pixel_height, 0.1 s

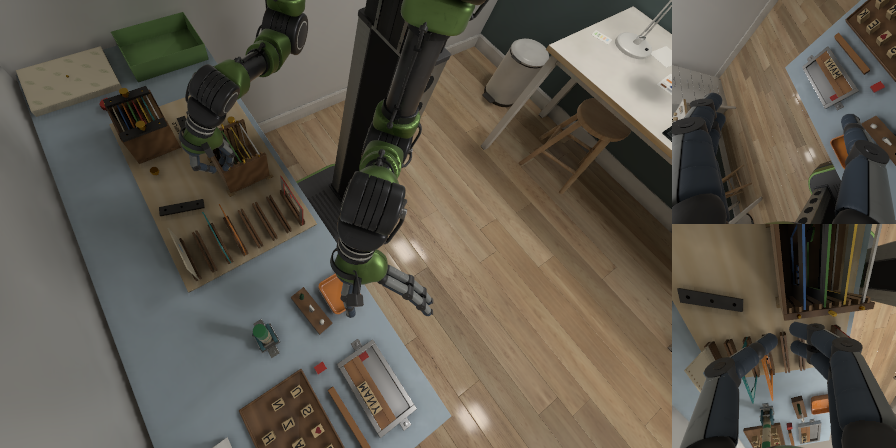R -237 745 492, 8 100 5, 85 -9 52, 13, tips 0 -16 146, 12 14 147, -12 14 147. L 148 598 111, 52 71 -46, -81 59 0, 126, tips 0 75 145, 12 -74 147, -12 -74 147. Base. Camera 917, 9 91 41, 100 -9 0

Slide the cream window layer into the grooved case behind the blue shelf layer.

R203185173499500500499t500500500i500499500m500500500 L385306319500500500500 B500500500
